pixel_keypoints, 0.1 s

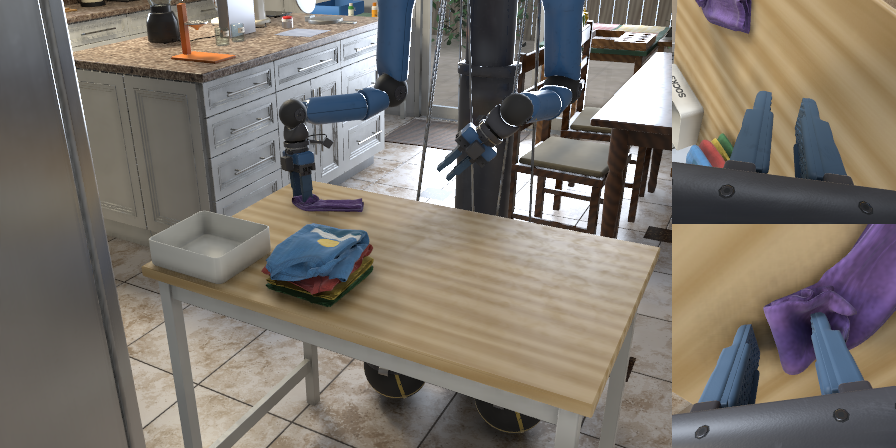R -91 -79 1900, 10 95 31, 52 22 -83, 43. L 273 -132 1719, -67 61 43, 72 68 15, 22. Base. Camera 1505, -3 -91 -41

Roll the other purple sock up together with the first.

R461393500462454498472460501 L645371500 B500500500
